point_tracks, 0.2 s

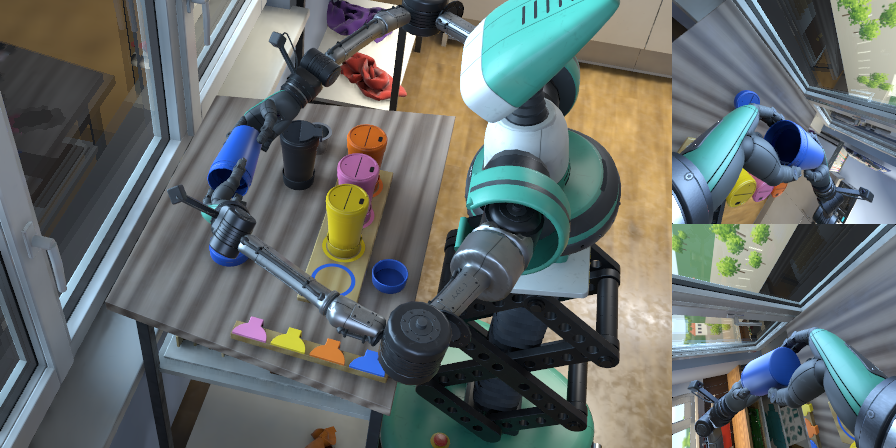R -164 -148 1617, -23 70 -68, -78 29 56, 60, tips 14 11 124, 24 86 125, 6 85 125, -10 43 56, -22 42 51. L -187 -84 1555, 21 -72 66, 53 -48 -70, 66, tips 15 -8 124, 24 -89 126, 6 -89 125, -10 -40 63, -21 -39 57. Base. Camera 1333, 5 -69 -72
0: (264.3, 103.9, 1.698)
1: (261.8, 135.8, 1.595)
2: (230.8, 150.4, 1.639)
3: (0.014, 0.011, 0.124)
4: (0.024, 0.086, 0.125)
5: (0.006, 0.085, 0.125)
6: (-0.010, 0.043, 0.056)
7: (-0.022, 0.042, 0.051)
10: (209.2, 224.5, 1.476)
11: (241.0, 162.9, 1.525)
12: (219.3, 188.1, 1.586)
13: (0.015, -0.008, 0.124)
14: (0.024, -0.089, 0.126)
15: (0.006, -0.089, 0.125)
16: (-0.010, -0.040, 0.063)
17: (-0.021, -0.039, 0.057)
base: (0.000, 0.000, 0.000)

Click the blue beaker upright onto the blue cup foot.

0: (264.4, 103.8, 1.698)
1: (265.2, 134.1, 1.590)
2: (227.8, 151.8, 1.643)
3: (0.015, 0.000, 0.123)
4: (0.024, 0.097, 0.125)
5: (0.006, 0.097, 0.125)
6: (-0.010, 0.043, 0.059)
7: (-0.022, 0.041, 0.052)
10: (209.3, 224.7, 1.476)
11: (239.1, 165.3, 1.530)
12: (221.1, 186.3, 1.580)
13: (0.021, -0.068, 0.102)
14: (0.021, -0.057, 0.120)
15: (0.006, -0.058, 0.117)
16: (-0.010, -0.040, 0.061)
17: (-0.021, -0.040, 0.055)
